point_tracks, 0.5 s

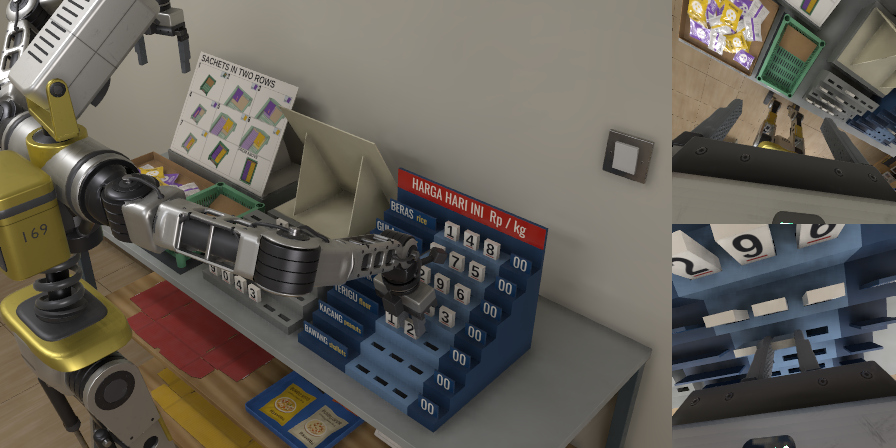R 146 194 1455, 20 72 67, 71 36 -61, 29. L -381 -357 1678, 2 85 53, 88 23 -41, 110. Base. Camera 1043, -2 -85 -53
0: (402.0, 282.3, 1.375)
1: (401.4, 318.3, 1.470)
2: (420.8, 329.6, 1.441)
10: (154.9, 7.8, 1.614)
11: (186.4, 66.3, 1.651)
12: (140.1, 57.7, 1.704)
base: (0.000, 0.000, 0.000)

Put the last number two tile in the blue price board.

0: (402.2, 282.8, 1.376)
1: (398.6, 317.0, 1.475)
2: (424.1, 331.8, 1.437)
10: (155.1, 7.8, 1.614)
11: (186.5, 66.3, 1.651)
12: (140.3, 57.7, 1.704)
